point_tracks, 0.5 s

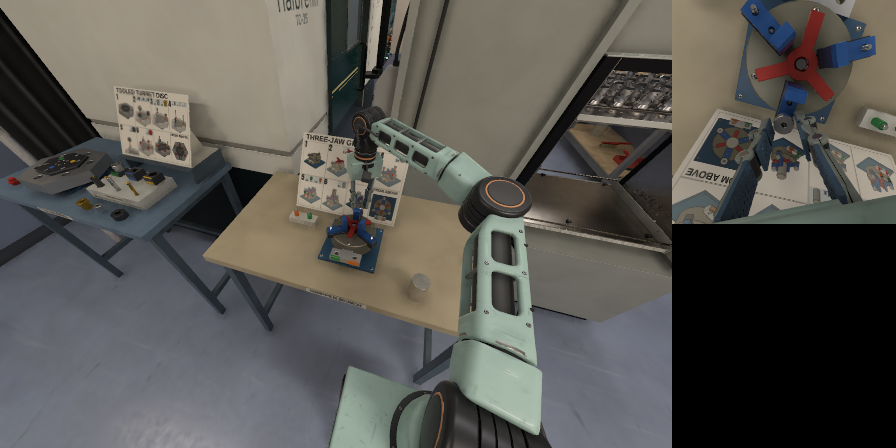R 85 -72 786, 0 69 73, -97 17 -17, 32. Base. Head 17 47. Camera 659, 0 -69 -73
0: (362.2, 173.5, 0.699)
1: (366.1, 201.3, 0.790)
2: (352.0, 203.6, 0.782)
base: (0.000, 0.000, 0.000)
head: (0.302, 0.814)

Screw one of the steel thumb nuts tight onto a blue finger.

0: (362.1, 174.0, 0.700)
1: (361.9, 203.1, 0.787)
2: (356.2, 202.7, 0.788)
